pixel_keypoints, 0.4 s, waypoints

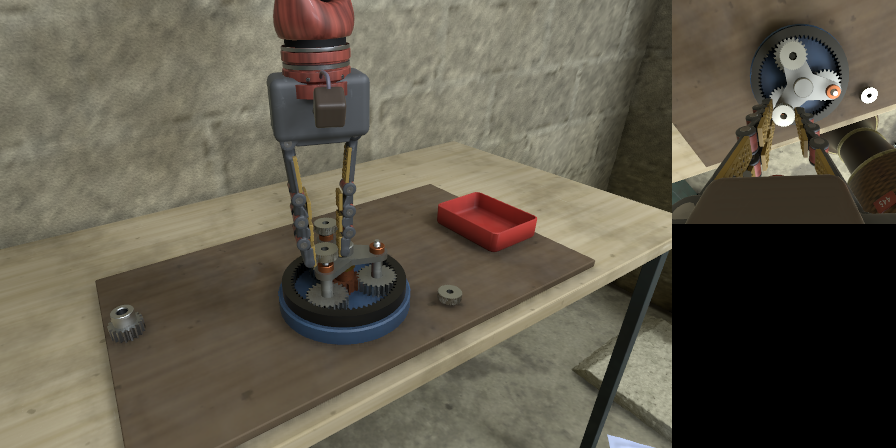R -13 17 491, 3 88 46, 98 -12 16, 27. Base. Camera 367, -3 -89 -46

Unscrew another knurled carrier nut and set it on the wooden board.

R483365500478534473495509527 B500500500
